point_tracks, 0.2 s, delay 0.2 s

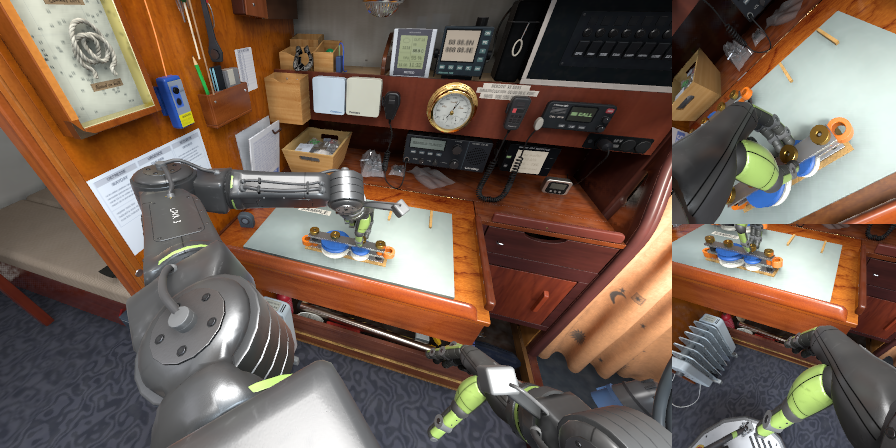R 154 257 417, -51 64 57, 29 -50 82, 96, tips 15 -12 123, 21 106 124, 4 106 125, -13 107 122, -28 104 102. L 64 36 681, -1 78 62, -33 59 -74, 17, tips 16 -30 123, 24 -63 125, 6 -62 124, -10 -40 64, -21 -40 58. Base. Head 59 38. Camera 524, 0 -78 -62
0: (500.7, 361.5, 0.349)
1: (434.6, 430.2, 0.370)
2: (433.5, 354.7, 0.465)
3: (0.015, -0.012, 0.123)
4: (0.021, 0.106, 0.124)
5: (0.004, 0.106, 0.125)
6: (-0.013, 0.107, 0.122)
7: (-0.028, 0.104, 0.102)
10: (363.8, 197.3, 0.606)
11: (358.3, 241.7, 0.667)
12: (362.1, 232.5, 0.695)
13: (0.016, -0.030, 0.123)
14: (0.024, -0.063, 0.125)
15: (0.006, -0.062, 0.124)
16: (-0.010, -0.040, 0.064)
17: (-0.021, -0.040, 0.058)
base: (0.000, 0.000, 0.000)
head: (1.037, 0.672)

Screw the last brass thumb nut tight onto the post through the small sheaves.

0: (501.1, 361.3, 0.349)
1: (434.8, 430.0, 0.370)
2: (433.7, 354.5, 0.465)
10: (363.4, 197.1, 0.606)
11: (356.6, 238.4, 0.676)
12: (363.7, 235.3, 0.685)
13: (0.016, -0.044, 0.119)
14: (0.022, -0.054, 0.123)
15: (0.006, -0.057, 0.122)
16: (-0.010, -0.040, 0.060)
17: (-0.020, -0.041, 0.055)
